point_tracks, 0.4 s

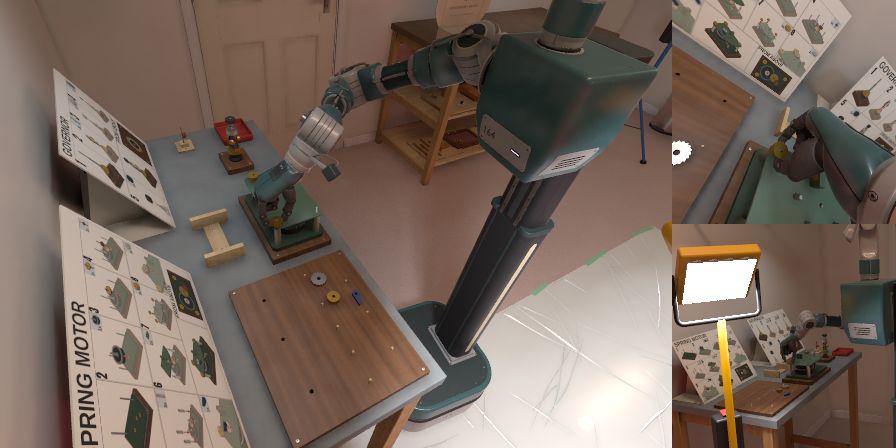R -134 -10 829, -7 71 70, -91 24 -34, 11, tips 11 28 125, 19 64 126, 7 44 69, -10 41 62, -22 41 56. Base. Camera 671, 7 -72 -70
0: (272.8, 175.2, 0.745)
1: (281.8, 216.8, 0.834)
2: (268.2, 220.1, 0.823)
3: (0.011, 0.028, 0.125)
4: (0.019, 0.064, 0.126)
5: (0.007, 0.044, 0.069)
6: (-0.010, 0.041, 0.062)
7: (-0.022, 0.041, 0.056)
base: (0.000, 0.000, 0.000)

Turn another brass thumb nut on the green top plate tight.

0: (273.0, 175.1, 0.745)
1: (283.2, 216.4, 0.834)
2: (267.2, 220.3, 0.822)
3: (0.017, 0.023, 0.124)
4: (0.015, 0.069, 0.125)
7: (-0.021, 0.041, 0.055)
